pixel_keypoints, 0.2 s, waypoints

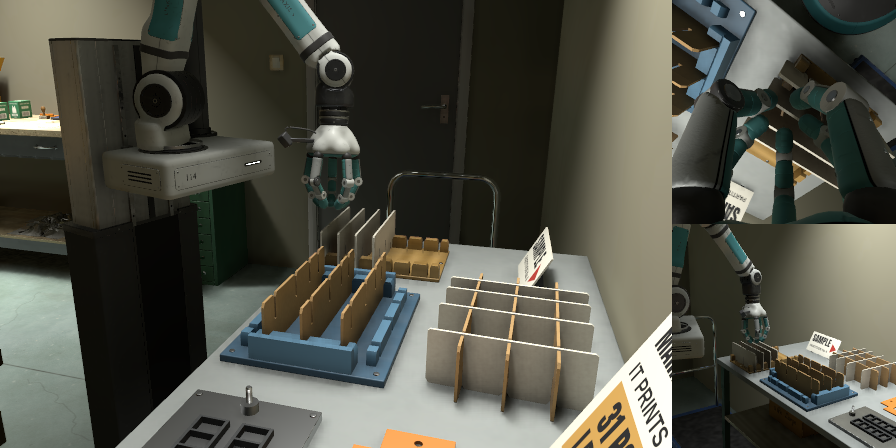R -10 -47 1139, -4 99 14, 59 -9 80, 30, tips 0 -23 146, 22 -7 147, 14 19 147, -13 19 147, -23 -7 147. Base. Camera 416, 0 -96 -28

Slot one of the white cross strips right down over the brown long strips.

R496373509487463515503460507t500499499i500500500m500499500r500500500l499500500 B500500500
